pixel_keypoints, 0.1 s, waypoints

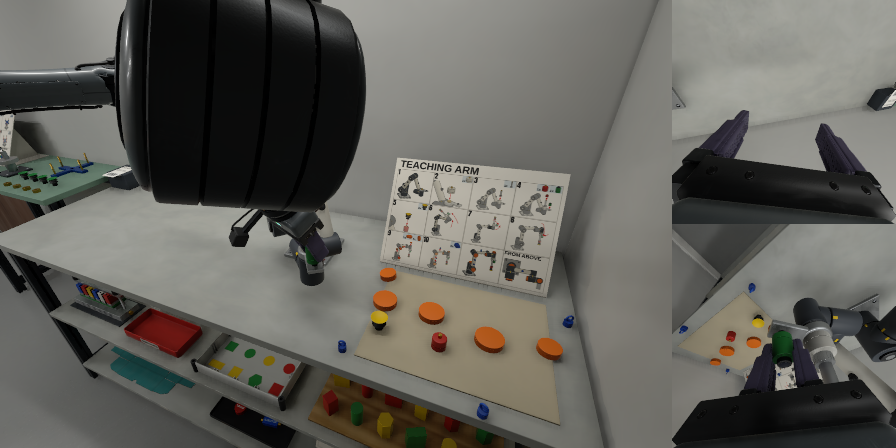R -41 48 631, 35 61 71, -67 -37 65, 27. L -438 -222 937, -7 60 80, -81 -51 30, 94. Base. Camera 585, -5 -86 -51

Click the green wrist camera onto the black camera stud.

R449480505481543519474536492 L330325501331368500358394500 B500500501
